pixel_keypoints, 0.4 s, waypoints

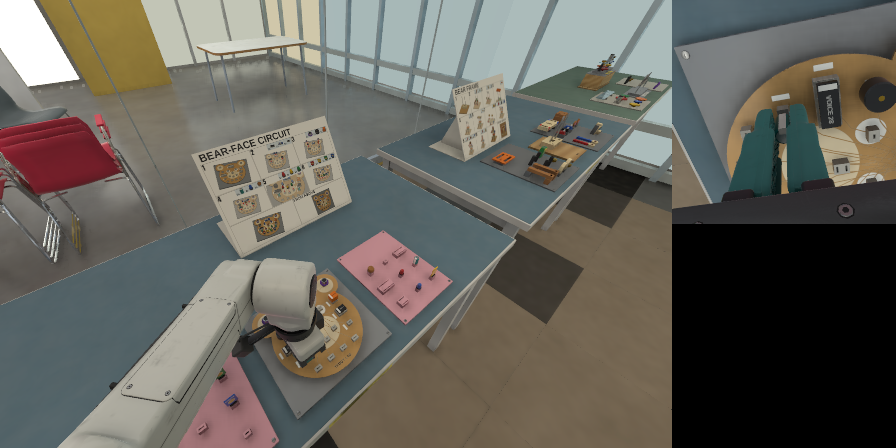R -65 254 518, 0 74 67, -63 -52 58, 11. Base. Camera 585, 0 -74 -67

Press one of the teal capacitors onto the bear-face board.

R460651515469701519463690506 B500500500
